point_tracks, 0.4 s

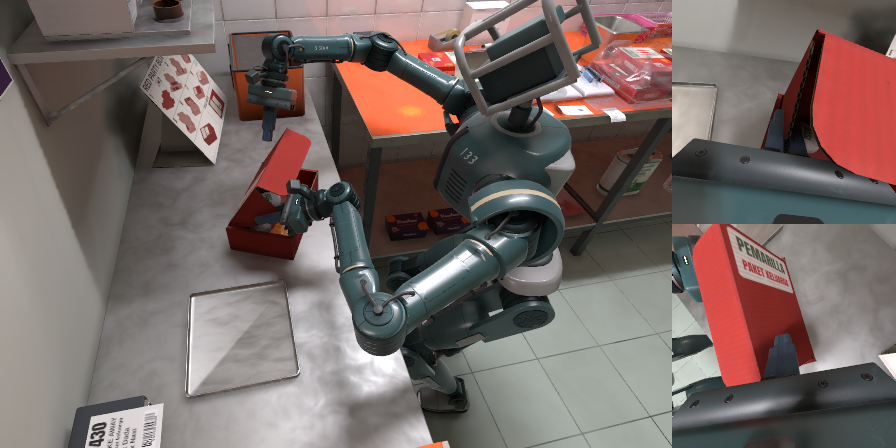R -173 -221 1021, -16 94 28, -96 -22 18, 0. L -174 -14 951, -91 19 37, 12 -74 66, 4. Base. Camera 1588, 3 -70 -71
0: (272.2, 85.8, 0.987)
1: (270.2, 136.1, 1.020)
2: (262.8, 134.6, 1.023)
10: (306.2, 206.7, 0.907)
11: (262.1, 213.3, 0.959)
12: (259.7, 220.7, 0.943)
base: (0.000, 0.000, 0.000)

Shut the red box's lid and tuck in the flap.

0: (267.9, 102.0, 0.982)
1: (268.5, 152.0, 1.018)
2: (260.7, 150.8, 1.020)
10: (306.3, 206.8, 0.908)
11: (263.0, 210.1, 0.966)
12: (258.5, 224.1, 0.936)
